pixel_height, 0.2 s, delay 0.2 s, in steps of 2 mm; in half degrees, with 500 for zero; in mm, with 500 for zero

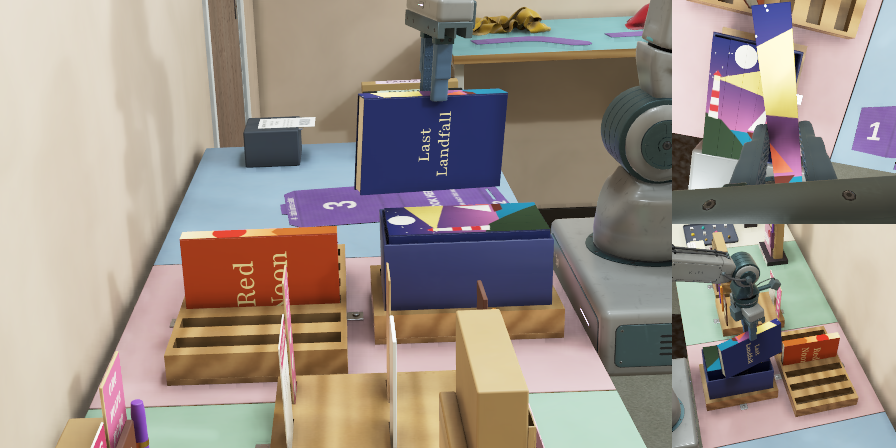R 114 284 1307, -7 100 0, -30 -2 96, 26. Camera 1379, -1 33 94, 100 4 0

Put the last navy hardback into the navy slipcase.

R461089545498535501474
